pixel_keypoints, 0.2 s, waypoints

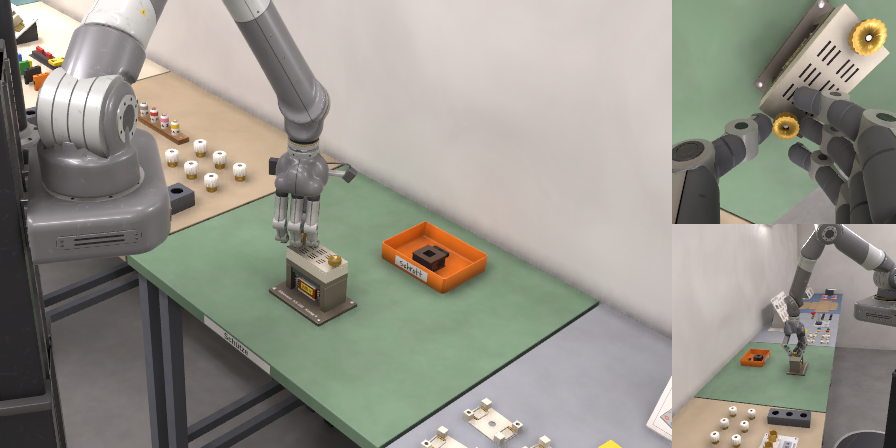R -68 14 1879, -4 85 52, -19 51 -84, 24, tips 0 -23 176, 30 17 177, 0 24 179, -30 16 177. Base. Camera 1123, 4 -85 -52

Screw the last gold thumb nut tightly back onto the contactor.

R465428499455500498473517501t500494499i500509501m500503499r500509500 B500500500
